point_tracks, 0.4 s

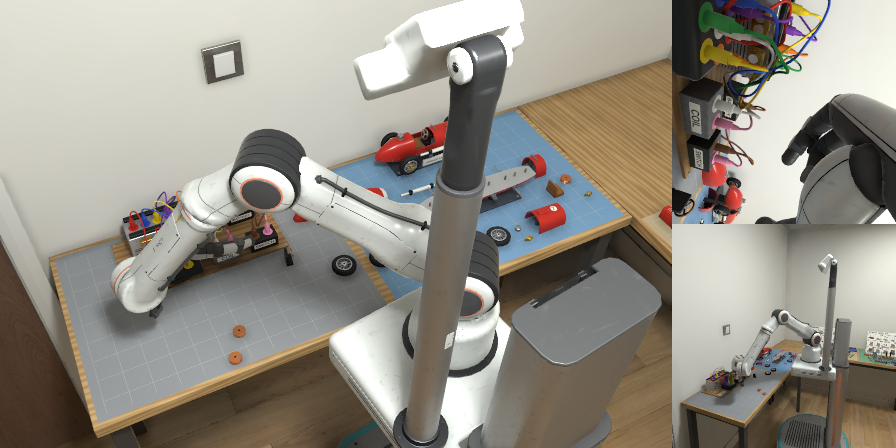R -210 3 1545, 84 -11 52, -44 -71 55, 45, tips 22 21 176, 21 112 176, 9 61 106, -14 57 94, -31 55 85. Base. Camera 1269, -1 -69 -73
0: (183.6, 231.0, 1.482)
1: (242.6, 235.3, 1.527)
2: (231.7, 213.9, 1.563)
3: (0.022, 0.021, 0.176)
4: (0.021, 0.112, 0.176)
5: (0.009, 0.061, 0.106)
6: (-0.014, 0.057, 0.094)
7: (-0.031, 0.055, 0.085)
base: (0.000, 0.000, 0.000)

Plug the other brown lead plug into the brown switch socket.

0: (192.8, 241.8, 1.425)
1: (254.0, 246.0, 1.469)
2: (242.6, 223.4, 1.505)
3: (0.022, 0.020, 0.176)
5: (0.009, 0.062, 0.106)
7: (-0.030, 0.055, 0.085)
